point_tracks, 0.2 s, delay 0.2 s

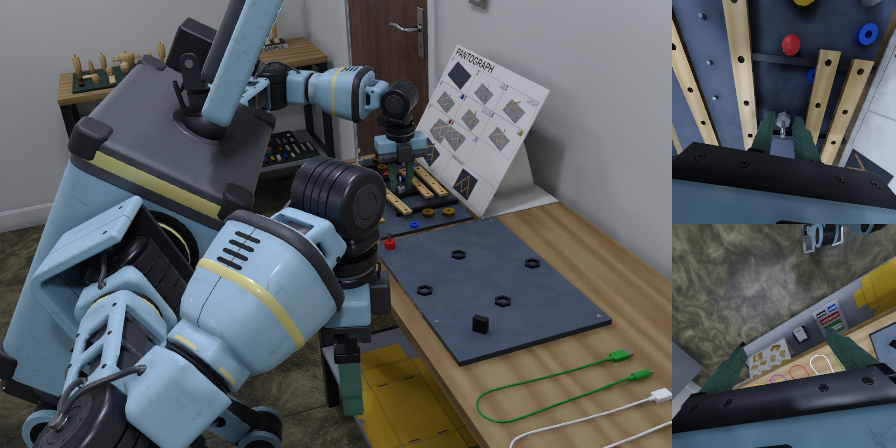R 19 156 784, 8 88 47, 3 -48 88, 110. L 152 -91 1651, 7 87 49, 98 -14 12, 25. Base. Camera 744, -8 -87 -48
0: (344.3, 273.0, 0.727)
1: (352.0, 406.1, 0.726)
2: (352.6, 328.9, 0.841)
10: (399.3, 135.8, 1.593)
11: (409.8, 182.5, 1.654)
12: (390.9, 185.2, 1.648)
base: (0.000, 0.000, 0.000)

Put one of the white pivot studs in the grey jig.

10: (399.2, 135.8, 1.593)
11: (404.5, 183.3, 1.652)
12: (396.1, 184.5, 1.650)
